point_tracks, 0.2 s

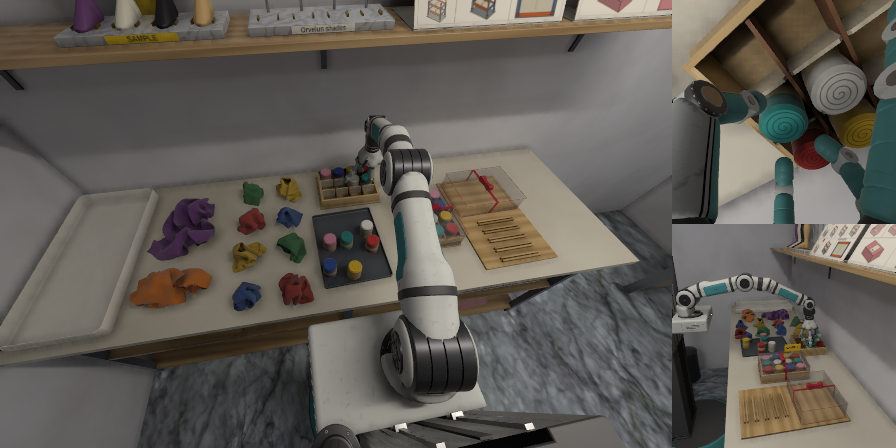R 139 -225 1100, -2 50 87, -15 -86 49, 57, tips 0 -36 147, 105 -34 136, 22 30 147, -21 30 146, -108 -35 134. Base. Camera 854, 0 -59 -81
0: (369.9, 152.5, 0.995)
1: (368.0, 179.2, 1.081)
2: (364.3, 166.1, 1.118)
3: (0.000, -0.036, 0.147)
4: (0.105, -0.034, 0.136)
5: (0.022, 0.030, 0.147)
6: (-0.021, 0.030, 0.146)
7: (-0.108, -0.035, 0.134)
base: (0.000, 0.000, 0.000)

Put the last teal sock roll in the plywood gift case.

0: (368.4, 155.0, 0.963)
1: (366.2, 182.5, 1.048)
2: (363.2, 168.6, 1.086)
3: (0.000, -0.037, 0.147)
4: (0.112, -0.036, 0.130)
6: (-0.022, 0.030, 0.146)
7: (-0.111, -0.036, 0.131)
